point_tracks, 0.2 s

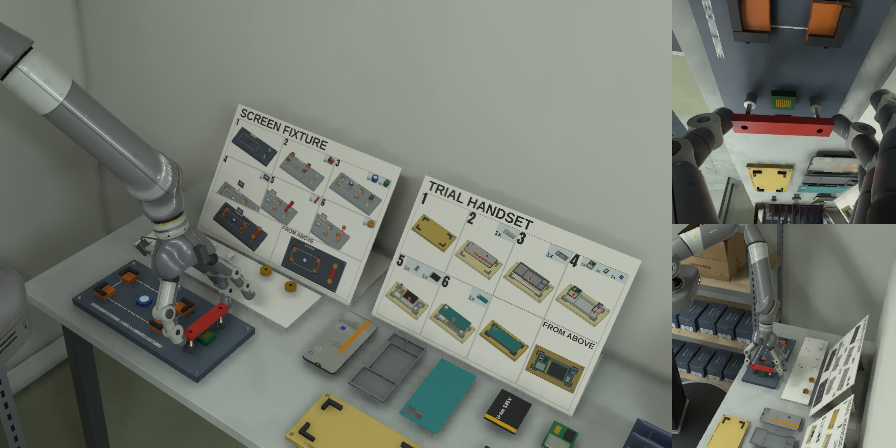R -244 169 1281, 22 89 40, 55 -45 70, 100, tips 0 -64 176, 30 95 176, 0 60 178, -30 95 176. Base. Camera 964, 8 -81 -58
0: (181.4, 258.1, 1.232)
1: (178.5, 333.5, 1.239)
2: (223.3, 297.6, 1.323)
3: (0.000, -0.064, 0.176)
4: (0.030, 0.095, 0.176)
5: (0.000, 0.060, 0.178)
6: (-0.030, 0.095, 0.176)
base: (0.000, 0.000, 0.000)

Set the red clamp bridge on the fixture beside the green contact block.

0: (181.2, 259.6, 1.234)
1: (181.4, 332.5, 1.245)
2: (220.7, 301.1, 1.319)
3: (0.000, -0.046, 0.176)
4: (0.030, 0.095, 0.177)
5: (0.000, 0.035, 0.176)
6: (-0.030, 0.096, 0.176)
